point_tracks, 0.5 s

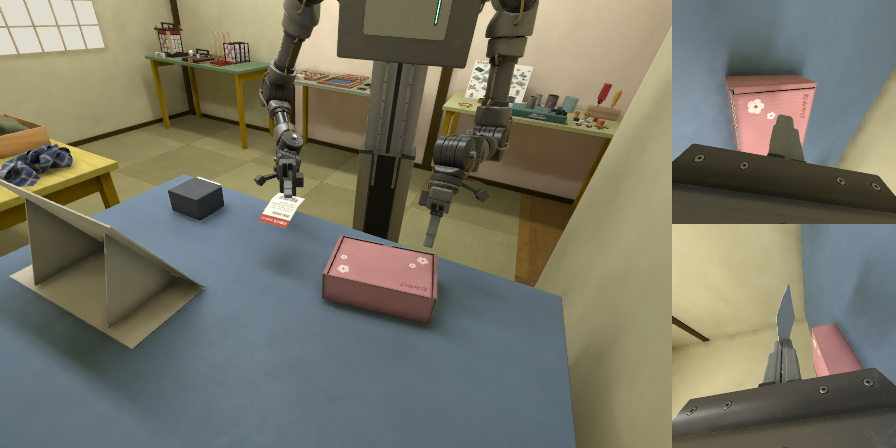R -126 -73 884, 13 55 -82, -6 83 55, 0. L 212 41 768, -25 97 8, -32 0 -95, 0. Base. Camera 586, 6 -83 -55
0: (286.6, 175.2, 0.982)
1: (287.2, 191.8, 0.878)
2: (287.3, 198.5, 0.889)
10: (442.2, 189.9, 0.758)
11: (427.6, 241.3, 0.758)
12: (428.2, 240.9, 0.777)
base: (0.000, 0.000, 0.000)

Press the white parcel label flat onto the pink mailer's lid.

0: (320.1, 189.1, 0.944)
1: (326.9, 208.0, 0.841)
2: (326.5, 214.7, 0.852)
10: (433.3, 192.4, 0.727)
11: (418.7, 246.0, 0.734)
12: (420.3, 245.1, 0.752)
